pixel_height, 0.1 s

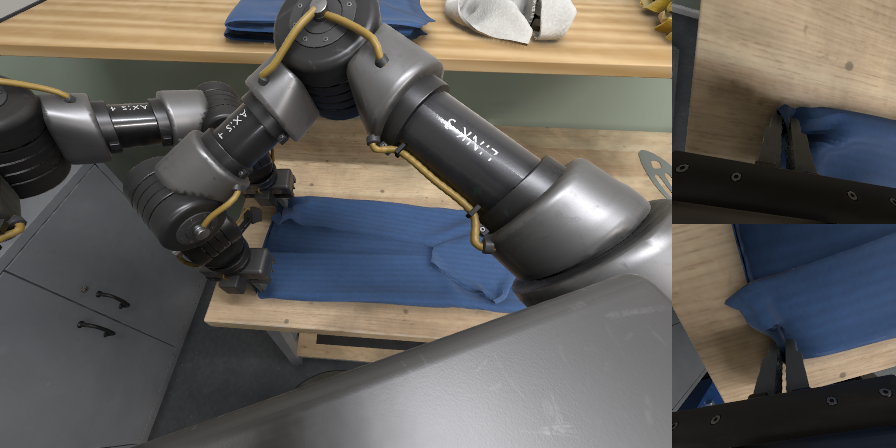R -156 518 219, 11 99 4, 99 -11 -9, 6. L -135 517 434, 12 96 25, 99 -10 -9, 8. Base. Head -17 54. Camera 687, 0 81 58, 100 0 0

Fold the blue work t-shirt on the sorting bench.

R258284169500500500501 L281202169500500500501 B500500500
